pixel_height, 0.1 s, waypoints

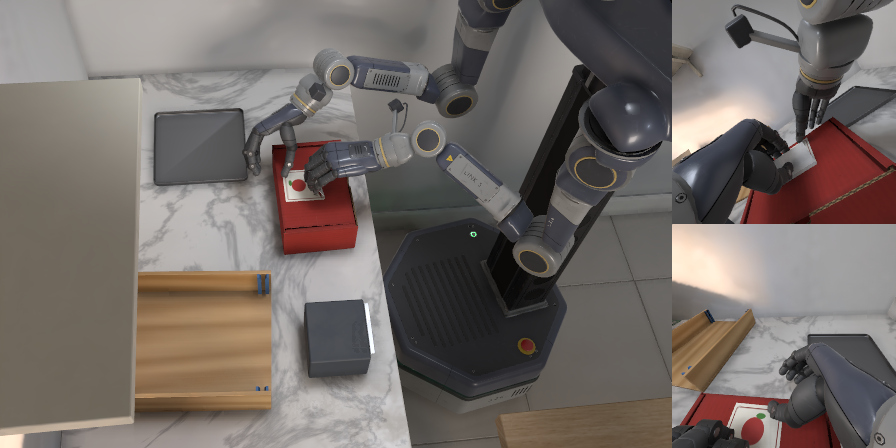R -58 1224 911, -2 74 -67, -100 0 4, 41, tips 16 19 124, 21 75 125, 4 74 125, -12 75 122, -28 76 109. L 39 1214 888, -50 86 -6, 86 50 11, 7, tips 16 -40 121, 21 -63 126, 4 -62 125, -13 -62 122, -28 -65 110. Base. Camera 1321, 5 84 54, 100 -6 0

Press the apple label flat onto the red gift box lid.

R269169095501499500496t494504499i500500500m500500500r500500500l500500500 L304180100501500495513t498513503i500501500m500501500r500502500l500502499 B501499500
